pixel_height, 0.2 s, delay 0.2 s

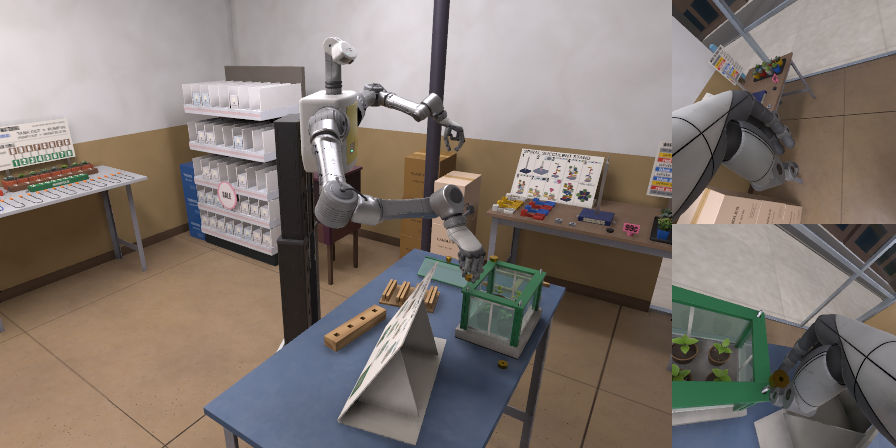R 377 637 1170, 0 100 0, 40 0 -92, 10, tips 16 32 134, 17 68 135, 7 49 68, -11 47 60. L 542 466 2110, 0 100 0, -100 0 2, 18, tips 16 -34 134, 26 -68 135, 7 -68 135, -11 -44 71. Base. Camera 851, -1 37 93, 100 2 0

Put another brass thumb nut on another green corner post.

R468278204500500500490t502514496i502486496m500500500r500499500 L452147385500500500501t500500500m500500500r500500500 B500500500
